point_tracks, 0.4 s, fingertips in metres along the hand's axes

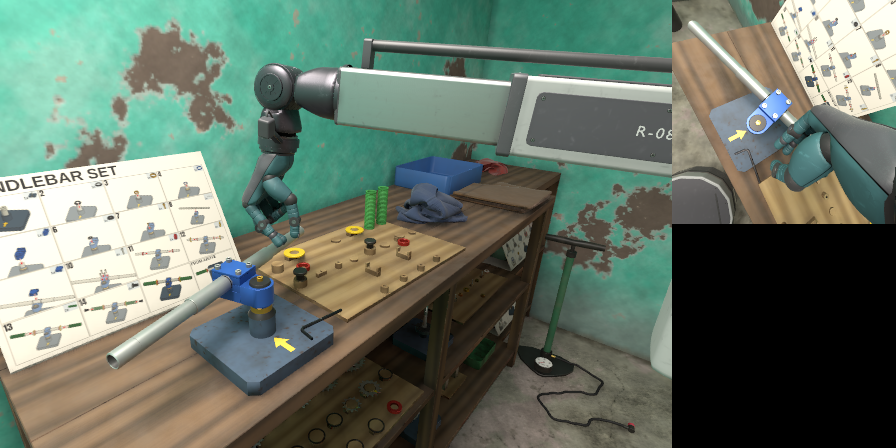R -84 18 652, 47 88 11, -83 40 39, 16, tips 15 31 121, 24 62 123, 6 62 123, -9 31 78, -18 32 70. Base. Camera 433, 2 -93 -36
0: (248.4, 169.0, 0.639)
1: (292.8, 229.5, 0.645)
2: (276.0, 237.9, 0.658)
3 thumb: (0.015, 0.031, 0.121)
4 index: (0.024, 0.062, 0.123)
5 middle: (0.006, 0.062, 0.123)
6 ring: (-0.009, 0.031, 0.078)
7 little: (-0.018, 0.032, 0.070)
base: (0.000, 0.000, 0.000)

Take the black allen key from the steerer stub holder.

0: (269.5, 193.9, 0.667)
1: (308.9, 254.0, 0.662)
2: (295.2, 259.6, 0.684)
3 thumb: (0.015, 0.032, 0.122)
4 index: (0.024, 0.063, 0.123)
5 middle: (0.006, 0.063, 0.123)
7 little: (-0.017, 0.032, 0.071)
